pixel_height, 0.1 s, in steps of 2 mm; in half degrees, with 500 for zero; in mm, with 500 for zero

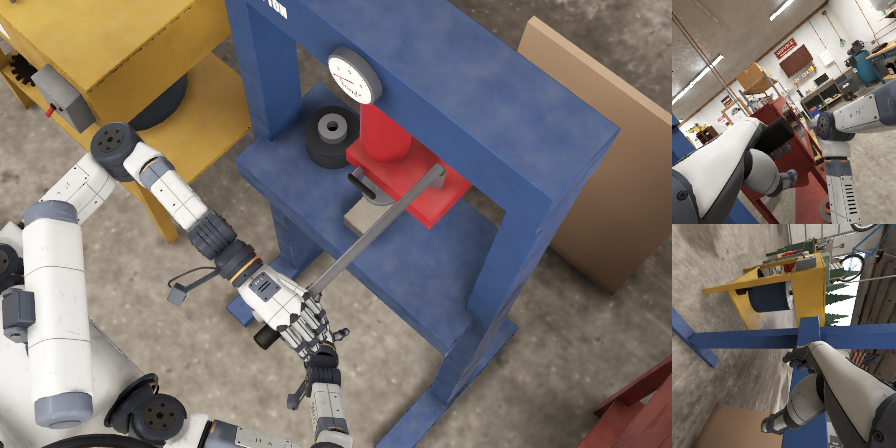R -48 1724 496, 43 73 53, -70 -11 71, 88, tips 15 -5 124, 21 98 126, 4 98 126, -13 99 122, -27 96 107. L -80 1330 331, 41 79 -45, -60 61 53, 26, tips 15 -26 124, 21 -67 126, 4 -67 125, -12 -68 122, -28 -70 109. Camera 2535, -2 93 37, 100 2 0

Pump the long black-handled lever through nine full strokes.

R326314406500500500501m500501500l499503498 L296338629487500512499t500500500i500500500m500500500l500500500
